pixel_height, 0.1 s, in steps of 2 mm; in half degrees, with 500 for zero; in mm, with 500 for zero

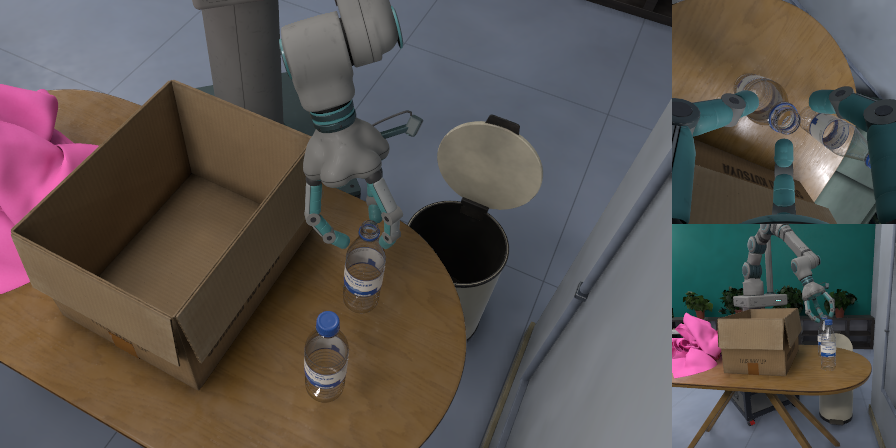R 74 777 571, 29 90 -32, -35 -21 -91, 58, tips 0 -39 179, 34 19 179, -34 19 179. Camera 1582, 3 80 60, 100 -4 0

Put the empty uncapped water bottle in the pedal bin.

R366228403500500500492t500505500i495497500m505497500
